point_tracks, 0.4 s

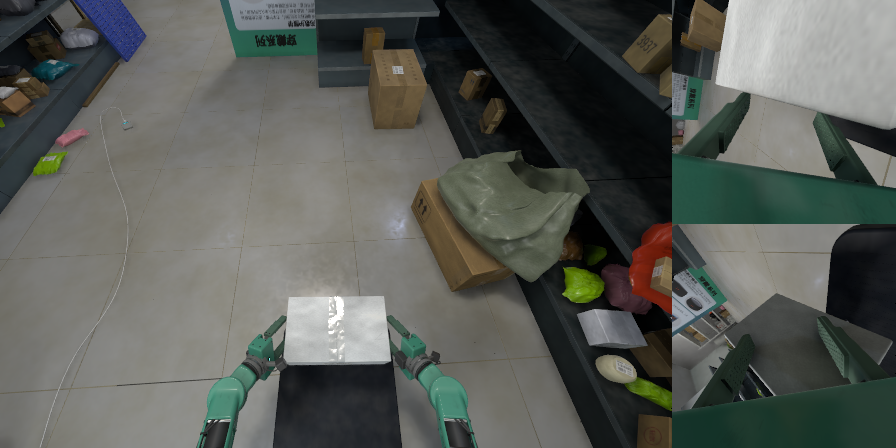R 173 348 832, -40 -29 87, 1 95 32, 85. L -168 348 832, 39 -30 87, 1 95 32, 85. Base. Head 0 58. Camera 1220, 0 -53 -85
0: (412.5, 357.4, 0.727)
1: (389.1, 316.4, 0.815)
2: (387.1, 342.5, 0.848)
10: (259.6, 358.0, 0.727)
11: (284.5, 342.7, 0.849)
12: (282.2, 316.6, 0.815)
base: (0.000, 0.000, 0.000)
head: (-0.002, 1.013)

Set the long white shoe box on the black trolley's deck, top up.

0: (408.9, 376.9, 0.750)
1: (385.7, 335.3, 0.836)
2: (383.7, 360.0, 0.870)
10: (263.4, 377.6, 0.750)
11: (288.1, 360.4, 0.870)
12: (286.1, 335.6, 0.836)
head: (-0.003, 1.013)
